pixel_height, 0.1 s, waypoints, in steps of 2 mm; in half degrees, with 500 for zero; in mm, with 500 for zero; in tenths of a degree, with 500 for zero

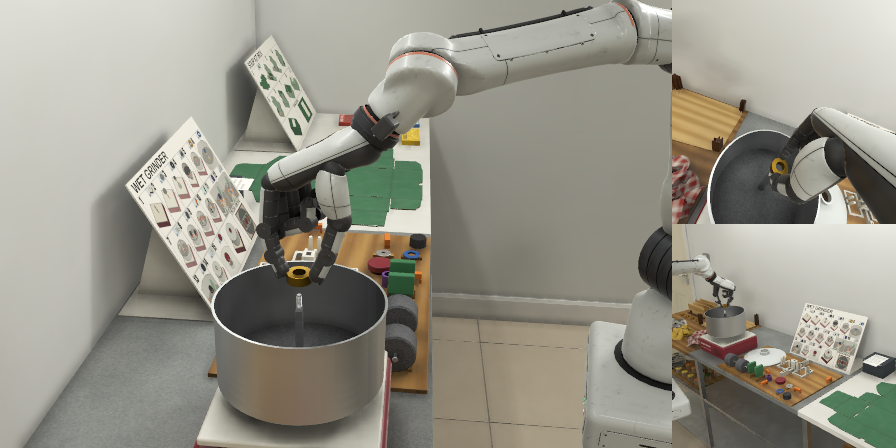R -44 470 913, -7 98 -19, -96 -1 29, 14, tips 22 41 177, 22 89 178, 10 64 89, -14 61 79, -31 59 72. Base. Camera 1541, 0 41 91, 100 -1 0

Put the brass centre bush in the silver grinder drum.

R297271531498501500486t500510498i502489497m500500500r500500499l501500500 B500501500
